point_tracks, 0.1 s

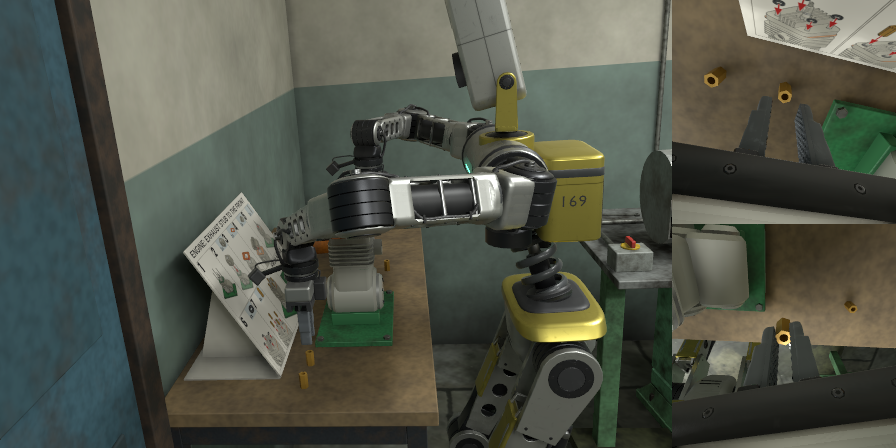R 86 -11 1462, 8 95 30, -18 -28 94, 13. L -55 213 1178, 8 95 30, 10 -30 95, 25. Base. Camera 616, -8 -95 -30
0: (367.8, 169.7, 1.426)
1: (372.6, 220.4, 1.446)
2: (369.4, 216.6, 1.478)
10: (300.4, 275.6, 1.143)
11: (308.2, 327.6, 1.199)
12: (304.9, 338.5, 1.157)
base: (0.000, 0.000, 0.000)

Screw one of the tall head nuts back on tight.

0: (364.6, 152.5, 1.388)
1: (370.1, 204.4, 1.411)
2: (366.4, 201.7, 1.436)
10: (300.5, 275.8, 1.143)
11: (308.3, 327.8, 1.200)
12: (305.0, 338.7, 1.157)
